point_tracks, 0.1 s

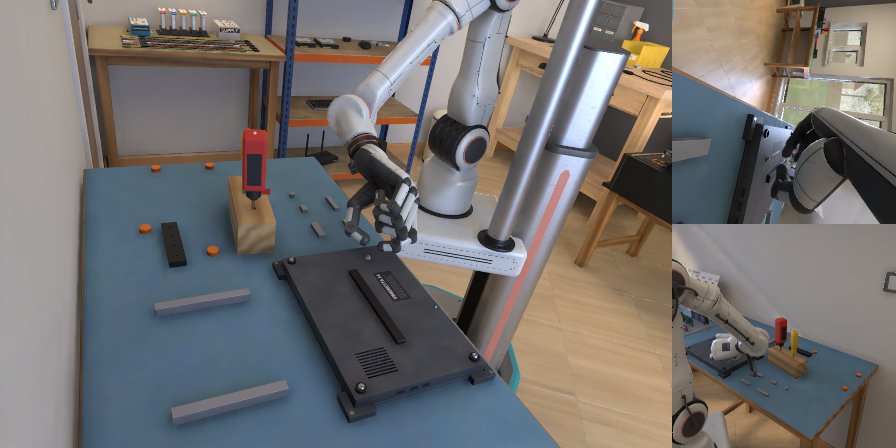R 65 44 874, -37 86 -37, 93 29 -25, 4, tips 24 48 155, 25 85 157, 9 61 105, -14 58 92, -31 56 83. Base. Camera 1345, 13 -84 -52
0: (391.3, 192.5, 0.918)
1: (364.2, 244.8, 0.877)
2: (376.5, 248.8, 0.871)
3: (0.024, 0.048, 0.155)
4: (0.025, 0.085, 0.157)
5: (0.009, 0.061, 0.105)
6: (-0.014, 0.058, 0.092)
7: (-0.031, 0.056, 0.083)
base: (0.000, 0.000, 0.000)

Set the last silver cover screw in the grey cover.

0: (391.8, 180.0, 0.914)
1: (370.7, 235.0, 0.873)
2: (383.3, 238.0, 0.870)
3: (0.024, 0.047, 0.155)
5: (0.009, 0.062, 0.105)
6: (-0.014, 0.057, 0.093)
7: (-0.030, 0.055, 0.085)
